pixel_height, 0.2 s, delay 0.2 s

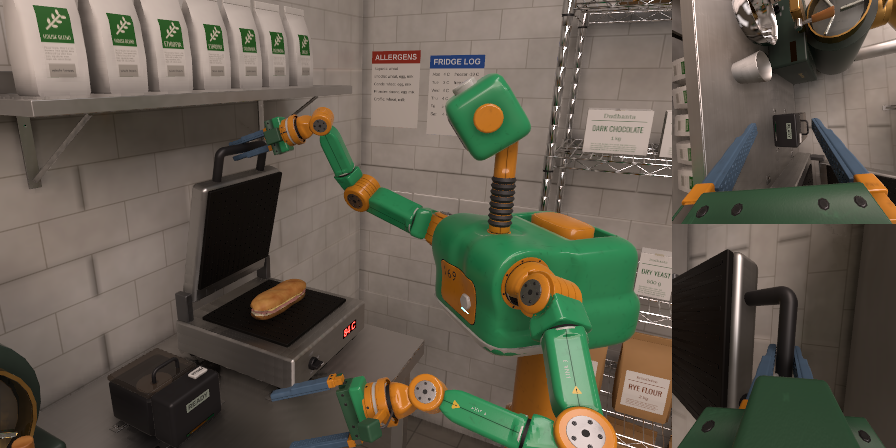R -241 181 1193, -92 33 23, -29 -94 19, 22. L -75 527 653, -92 34 17, -31 -93 17, 80. Camera 687, 0 29 96, 100 0 0

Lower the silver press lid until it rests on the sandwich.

R262165475487498481492 L289419161500500500500
